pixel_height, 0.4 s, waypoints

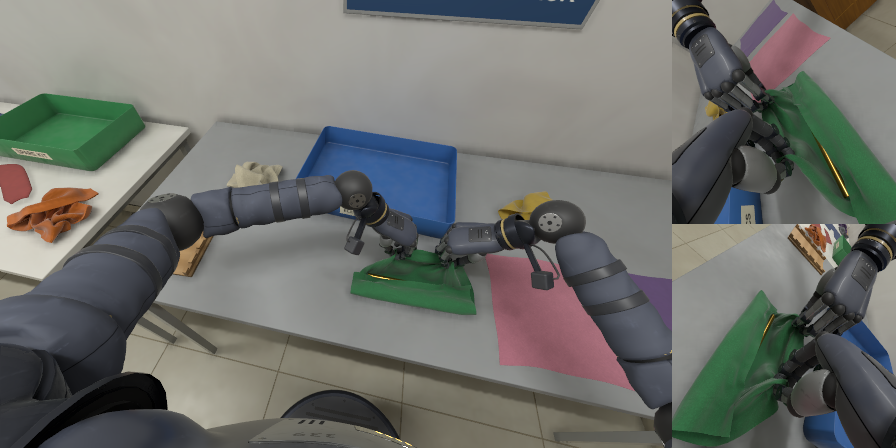R 267 551 313, 2 99 10, -97 -1 25, 0, tips 15 43 123, 20 56 125, 4 54 124, -13 51 122, -28 53 109. L 137 551 340, 3 100 9, -98 1 19, 0, tips 15 -45 122, 21 -57 125, 4 -57 124, -12 -53 121, -27 -55 109. Base. Head 10 52. Camera 641, 0 79 61, 100 0 0

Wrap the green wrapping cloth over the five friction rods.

R451263093t502510496i500492497m500498499r500500500l500500500 L392253092503499500500t502491497i500506498m500502499r500500500l500500500 B500500500 E500500
